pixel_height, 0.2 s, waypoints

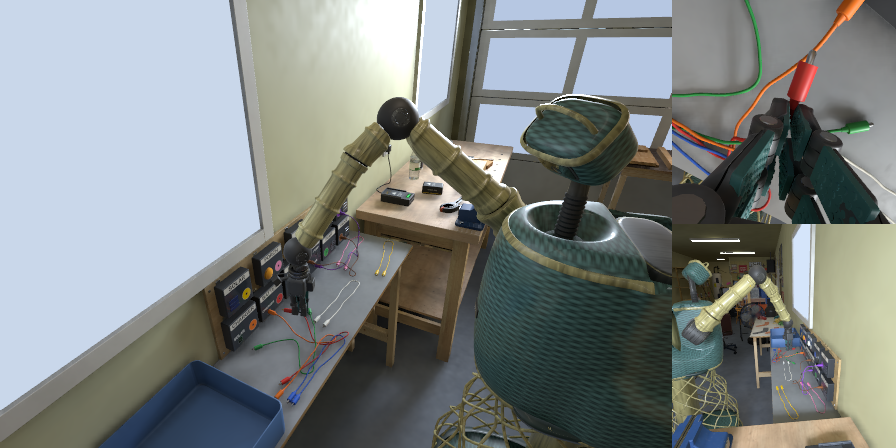R -139 837 944, -4 100 0, 19 1 98, 5. Base. Camera 942, -1 48 88, 100 2 0

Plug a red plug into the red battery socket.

R298301080501530500495 B500500500
